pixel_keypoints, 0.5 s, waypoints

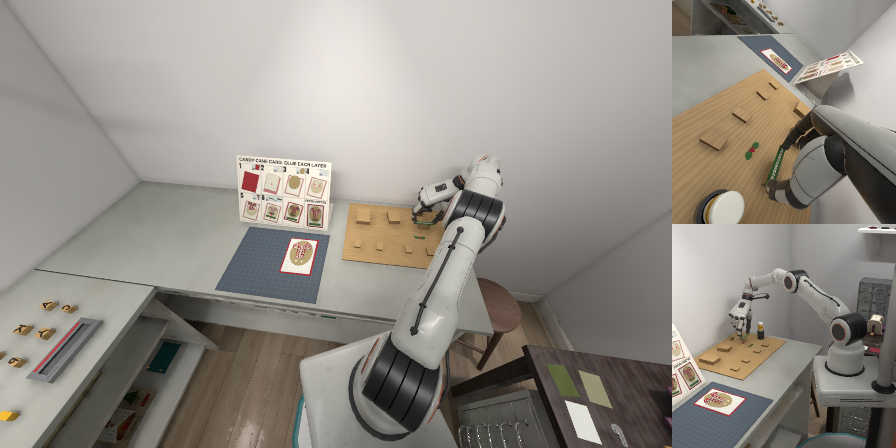R 389 -18 976, 1 66 75, -100 -6 6, 40, tips 21 24 177, 21 109 178, 9 62 91, -14 58 81, -31 59 74. Base. Camera 1566, 0 -69 -73

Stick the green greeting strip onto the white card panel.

R575459434574493440563492440t501508499i501492499m500502498r499503498l500501498 B500500500
